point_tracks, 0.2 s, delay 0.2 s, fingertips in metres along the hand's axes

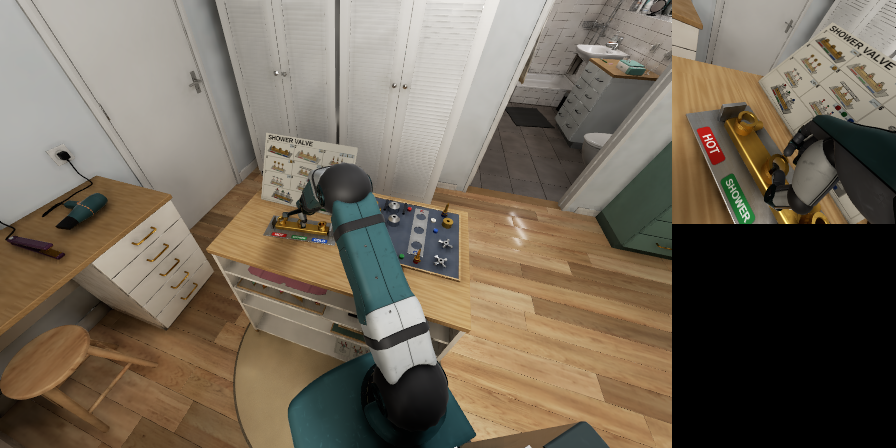R -138 -10 1028, -11 70 71, -21 -71 67, 14, tips 17 26 106, 17 67 108, 6 44 71. Base. Head -21 46. Camera 774, -1 -70 -71
0: (301.4, 197.9, 0.943)
1: (301.5, 223.6, 1.017)
2: (300.4, 217.6, 1.040)
3 thumb: (0.017, 0.026, 0.106)
4 index: (0.017, 0.067, 0.108)
5 middle: (0.006, 0.044, 0.071)
base: (0.000, 0.000, 0.000)
head: (-0.374, 0.805)

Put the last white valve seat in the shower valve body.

0: (301.3, 195.2, 0.934)
1: (301.4, 221.4, 1.007)
2: (300.3, 215.3, 1.031)
3 thumb: (0.017, 0.025, 0.106)
4 index: (0.017, 0.068, 0.108)
5 middle: (0.006, 0.044, 0.074)
